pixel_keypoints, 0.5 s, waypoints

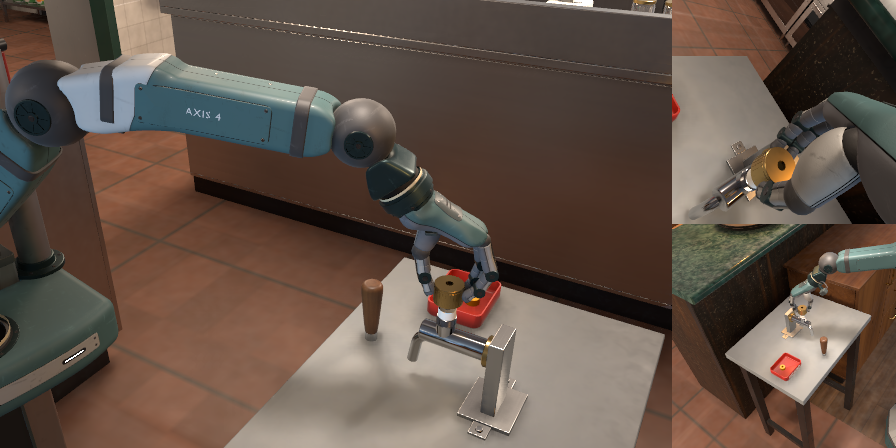R 144 79 845, 0 87 49, 99 6 -11, 31, tips 15 22 124, 24 68 125, 6 68 125. Camera 1490, -1 -87 -49

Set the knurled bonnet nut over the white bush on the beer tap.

R619486512597608510626611512t500513497i499494498m500493498
